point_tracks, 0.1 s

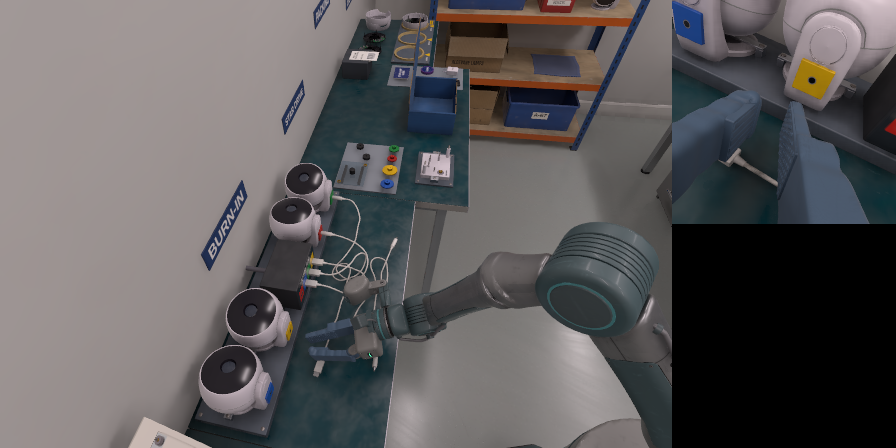R -50 254 879, -92 28 25, -5 -74 67, 20. Base. Camera 866, -6 -66 -75
0: (364.0, 327.1, 0.848)
1: (312.3, 347.9, 0.865)
2: (312.1, 330.7, 0.892)
base: (0.000, 0.000, 0.000)

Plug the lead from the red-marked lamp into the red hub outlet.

0: (363.4, 326.0, 0.851)
1: (313.0, 353.7, 0.858)
2: (311.1, 328.9, 0.896)
